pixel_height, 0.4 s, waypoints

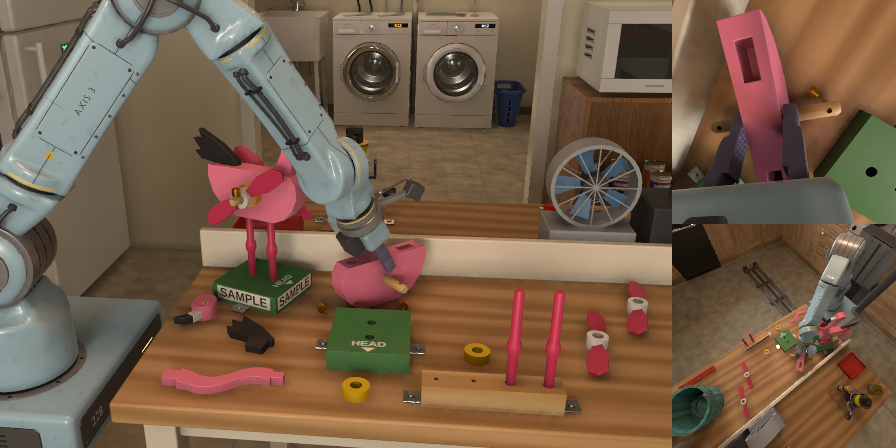R 73 447 968, 42 86 28, 55 0 -83, 31. Base. Camera 518, 0 37 93, 100 1 0

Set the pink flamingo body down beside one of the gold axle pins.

R385261070500500500512 B500500500
